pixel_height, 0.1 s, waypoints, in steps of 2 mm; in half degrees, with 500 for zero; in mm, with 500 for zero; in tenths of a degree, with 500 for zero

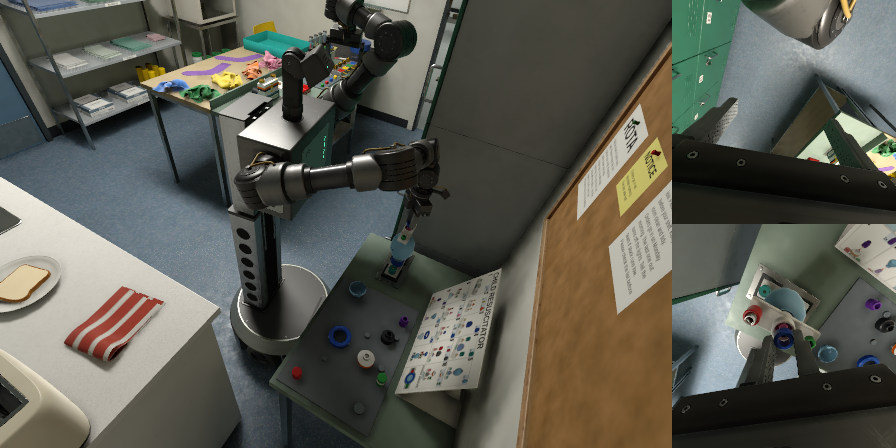R 343 805 869, -1 100 0, 25 0 -97, 24. L 68 446 1336, 0 99 15, -97 -4 24, 110. Base. Camera 1807, 6 69 72, 100 -9 0

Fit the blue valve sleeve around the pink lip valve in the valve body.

R409224493500500500497 L342062680501502501500 B500500500
